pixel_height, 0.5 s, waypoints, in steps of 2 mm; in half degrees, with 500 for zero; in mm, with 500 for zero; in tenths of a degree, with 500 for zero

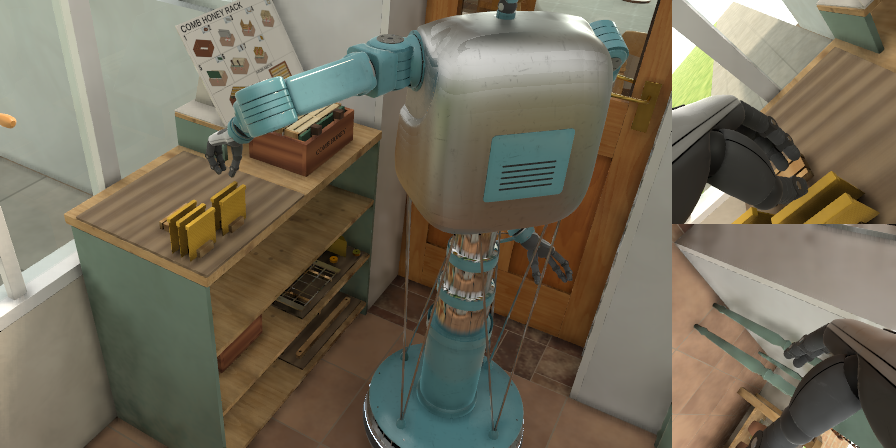R 636 1211 1450, 26 52 -81, 85 27 45, 96, tips 15 -12 123, 21 106 124, 4 106 125. L -243 867 1427, -3 100 2, 86 4 -51, 17, tips 15 -31 125, 24 -63 125, 6 -63 125. Base. Camera 1822, 2 58 81, 100 -3 0

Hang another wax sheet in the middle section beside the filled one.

R551278306 L223178470499503500501t500500500i500501500m500501500 B501500500
